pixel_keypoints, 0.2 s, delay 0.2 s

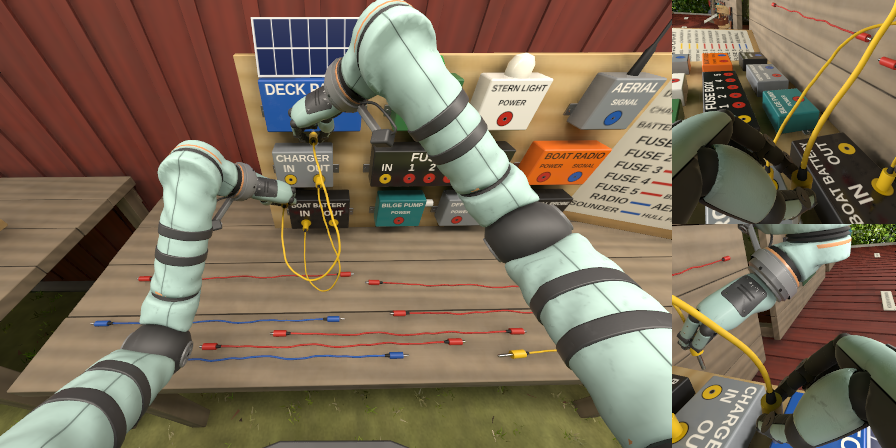R -40 -154 435, -1 12 99, -100 1 -2, 3, tips 13 29 104, 14 51 105, 6 38 52. L -113 -50 534, -1 9 100, -100 2 -1, 4, tips 16 -27 104, 16 -50 106, 5 -38 53. Base. Head 0 36. Camera 562, 0 -72 -70

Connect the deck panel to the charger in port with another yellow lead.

R467302521479366516470366516t501516494i502484494m500500501 L438441519447460515455460514t502485495i500516494m500500501 B500500500 E499499
